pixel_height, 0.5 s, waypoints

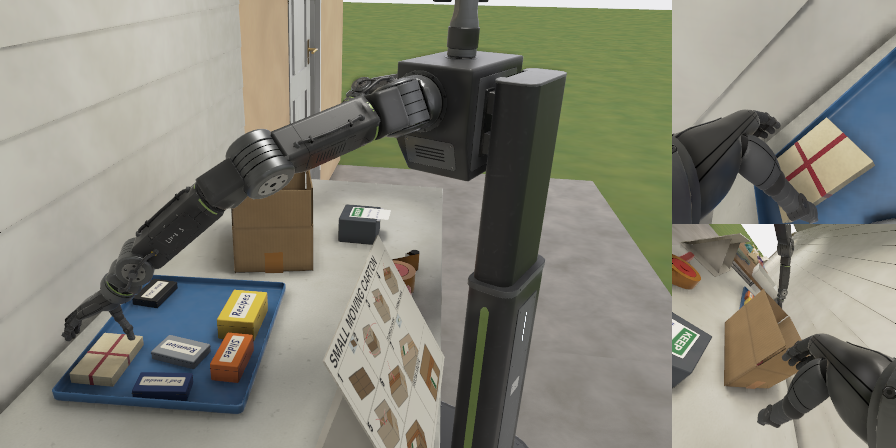R 2 500 1796, -32 93 -19, -47 -33 -82, 70, tips 13 -2 104, 17 80 105, 4 81 105, -10 82 102, -23 82 89. L -448 674 997, 0 100 0, 99 0 -12, 81, tips 13 18 99, 17 -97 99, 3 -97 101, -11 -98 98, -24 -95 81. Base. Camera 746, 1 40 92, 100 -1 0

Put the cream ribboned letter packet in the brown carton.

R334141246t500500500m500500500r499501500l500501500 L106352029500498500500t500500499i500500500m500500500r500500500l500500500 B500500500
